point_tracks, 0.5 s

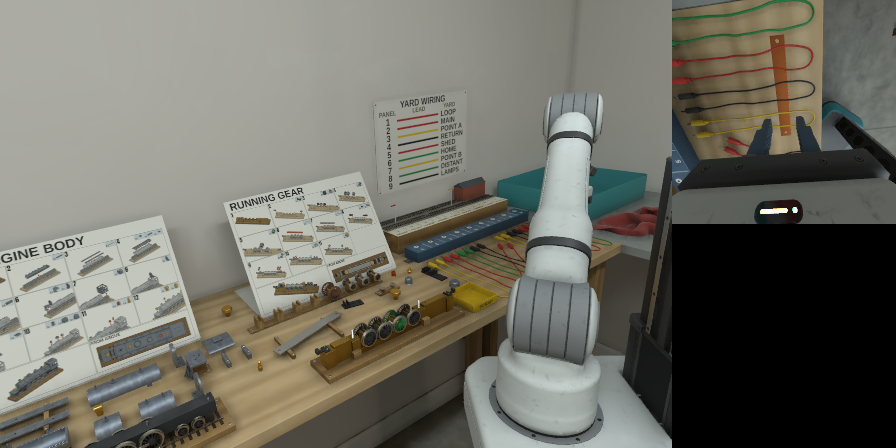R 646 5 1222, 8 94 33, 52 24 -82, 34. Base. Camera 1403, -9 -94 -33
0: (567.4, 183.6, 1.183)
1: (554.6, 222.6, 1.244)
2: (572.7, 227.2, 1.200)
base: (0.000, 0.000, 0.000)

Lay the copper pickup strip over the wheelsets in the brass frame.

0: (567.3, 188.3, 1.187)
1: (554.7, 226.9, 1.248)
2: (572.7, 231.6, 1.204)
